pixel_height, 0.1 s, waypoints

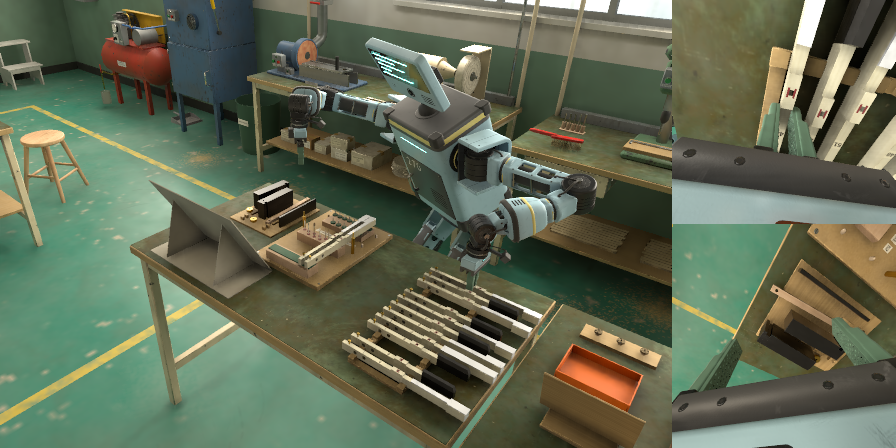R -128 809 1923, 0 100 0, 10 0 -99, 110. L 441 994 1333, 0 100 0, -64 0 -77, 12. Base. Camera 1032, 1 50 86, 100 -1 0

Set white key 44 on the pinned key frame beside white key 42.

R300154223500500500500 L466268094500499499488 B500500500
